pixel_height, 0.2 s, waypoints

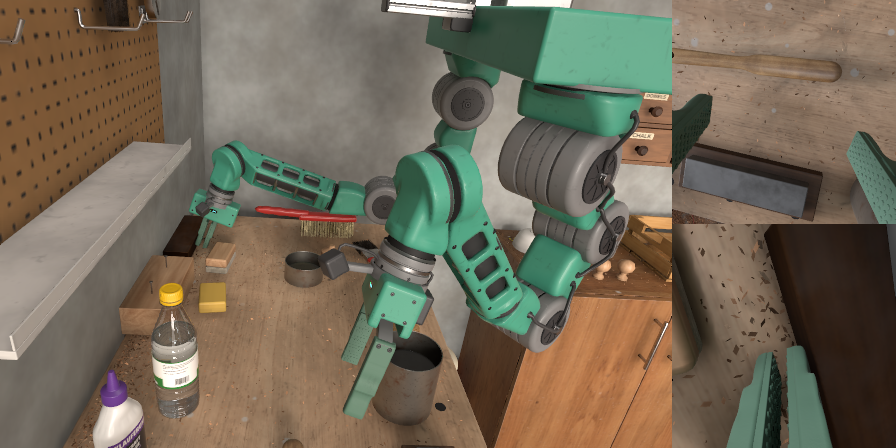R -294 586 1067, -32 94 -10, -95 -32 0, 8. L 56 396 432, -28 94 -20, 2 21 98, 104. Base. Camera 591, 4 42 91, 100 -9 0

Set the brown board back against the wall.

R206239009498511501501 L353375195 B500500500
